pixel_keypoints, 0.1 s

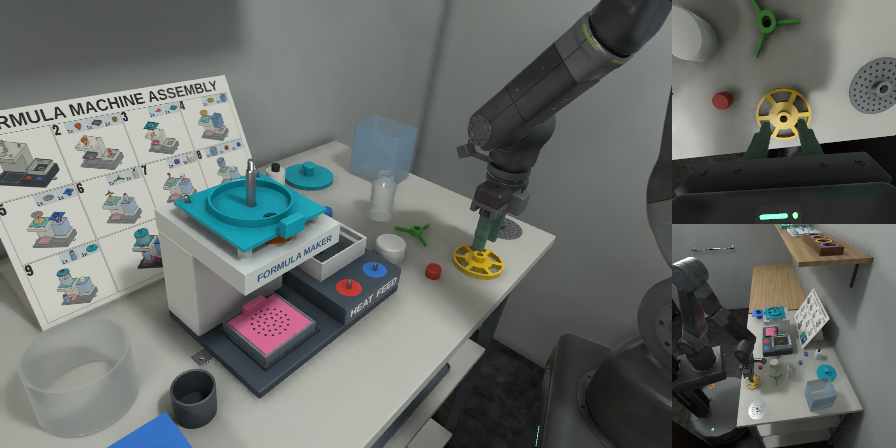R 276 28 855, -9 84 54, 69 -34 64, 38. Base. Camera 516, 9 -84 -54

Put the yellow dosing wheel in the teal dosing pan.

R662451514 B500500500
